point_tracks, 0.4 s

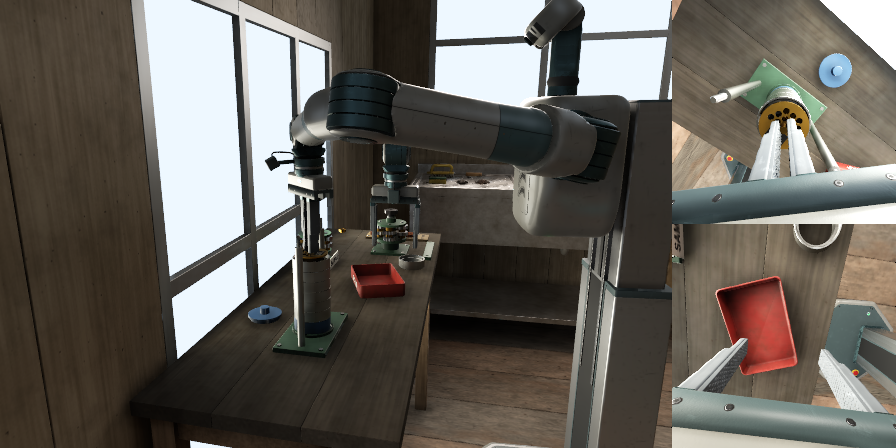R 170 53 1434, 1 97 23, 97 5 -25, 106. L -56 51 1130, 1 97 23, -51 -19 84, 11. Base. Camera 1323, -1 -97 -23
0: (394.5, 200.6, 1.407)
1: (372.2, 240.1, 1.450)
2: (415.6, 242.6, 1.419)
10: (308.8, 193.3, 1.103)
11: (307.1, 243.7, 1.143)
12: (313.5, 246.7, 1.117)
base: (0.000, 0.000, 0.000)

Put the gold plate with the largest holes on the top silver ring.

0: (404.0, 205.6, 1.516)
1: (383.1, 242.2, 1.559)
2: (423.7, 244.5, 1.528)
10: (308.9, 193.5, 1.103)
11: (308.2, 244.5, 1.139)
12: (312.3, 246.5, 1.122)
